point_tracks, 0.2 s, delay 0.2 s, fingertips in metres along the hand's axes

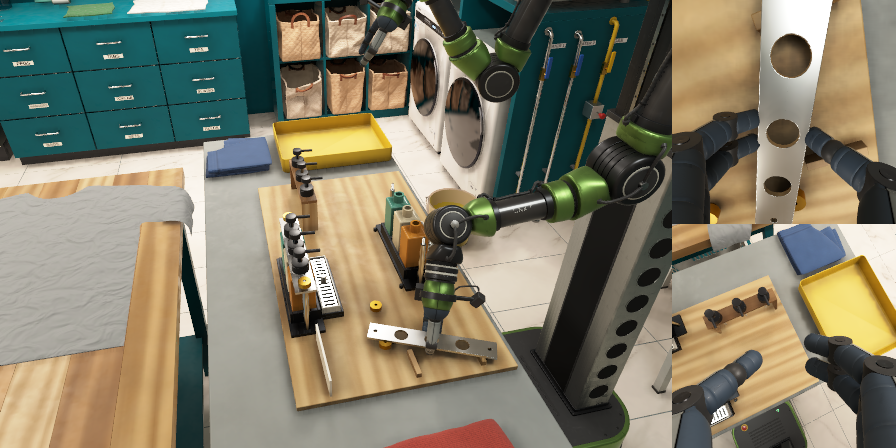R 73 -410 1296, -46 62 64, 15 -66 74, 36, tips 0 -27 146, 12 25 146, -12 25 146. L 187 226 1049, -1 82 58, -21 56 -80, 35, tips 0 26 144, 12 -27 146, -12 -27 146. Base. Camera 835, -1 -81 -59
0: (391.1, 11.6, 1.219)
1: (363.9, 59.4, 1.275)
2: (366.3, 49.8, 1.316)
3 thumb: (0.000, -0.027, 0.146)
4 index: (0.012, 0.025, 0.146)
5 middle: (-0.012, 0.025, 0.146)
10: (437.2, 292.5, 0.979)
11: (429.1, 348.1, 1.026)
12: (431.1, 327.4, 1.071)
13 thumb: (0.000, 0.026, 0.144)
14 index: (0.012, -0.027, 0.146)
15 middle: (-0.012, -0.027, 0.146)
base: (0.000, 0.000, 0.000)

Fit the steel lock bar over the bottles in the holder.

0: (391.0, 11.6, 1.219)
1: (363.8, 59.4, 1.275)
2: (366.2, 49.8, 1.317)
3 thumb: (0.000, -0.028, 0.146)
4 index: (0.012, 0.026, 0.146)
5 middle: (-0.012, 0.026, 0.146)
10: (438.1, 286.9, 0.971)
11: (430.1, 340.4, 1.024)
12: (431.6, 325.2, 1.057)
13 thumb: (0.000, -0.002, 0.133)
14 index: (0.012, -0.002, 0.138)
15 middle: (-0.012, -0.002, 0.138)
